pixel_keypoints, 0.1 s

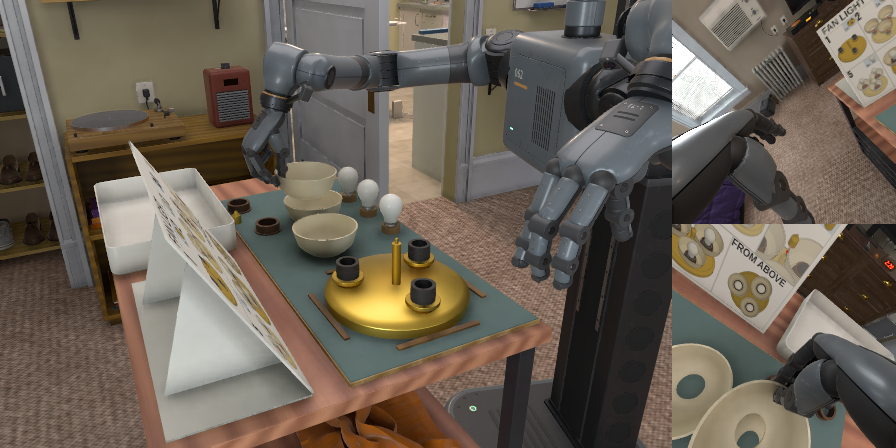R -118 -94 1150, 33 80 50, -87 47 -18, 0, tips 17 40 123, 24 54 125, 6 53 124, -13 42 57. L 225 18 528, 4 91 41, 88 -23 42, 96, tips 17 13 122, 29 -106 123, 6 -107 125, -18 -107 121. Camera 518, -3 -91 -41

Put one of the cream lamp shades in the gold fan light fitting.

R425358458452435466444442463t504525489i499486494m500490495r500500500 L760336500
